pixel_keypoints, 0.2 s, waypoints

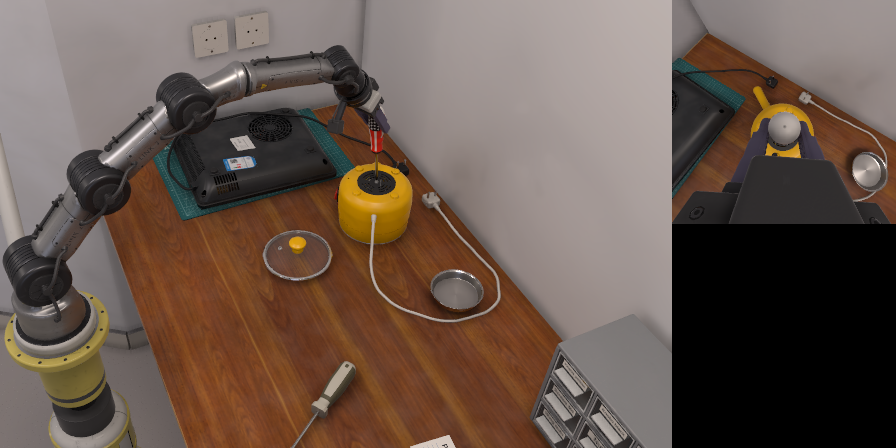R 83 -207 1542, 32 30 90, 79 44 -43, 32. Camera 1934, 3 -73 -69

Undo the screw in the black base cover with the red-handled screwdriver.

R515302506537344496542352503
